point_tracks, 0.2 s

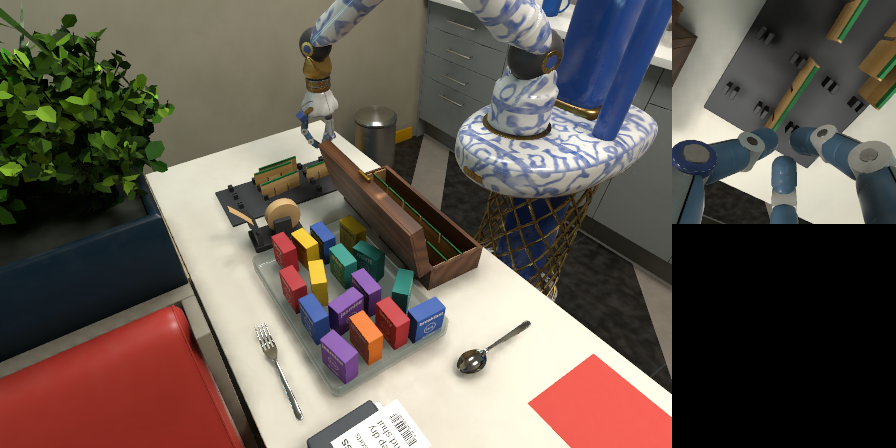R -36 -217 1104, 4 76 65, -56 -52 64, 12, tips 0 -14 147, 12 7 147, -12 7 147. Base. Camera 674, -4 -75 -66
0: (318.4, 98.6, 1.026)
1: (324.6, 143.9, 1.094)
2: (318.2, 139.2, 1.114)
3: (0.000, -0.014, 0.147)
4: (0.012, 0.007, 0.147)
5: (-0.012, 0.007, 0.147)
base: (0.000, 0.000, 0.000)

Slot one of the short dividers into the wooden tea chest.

0: (318.2, 102.9, 1.035)
1: (323.8, 147.6, 1.103)
2: (317.7, 142.7, 1.124)
3: (0.000, -0.013, 0.147)
4: (0.011, 0.007, 0.147)
5: (-0.013, 0.007, 0.147)
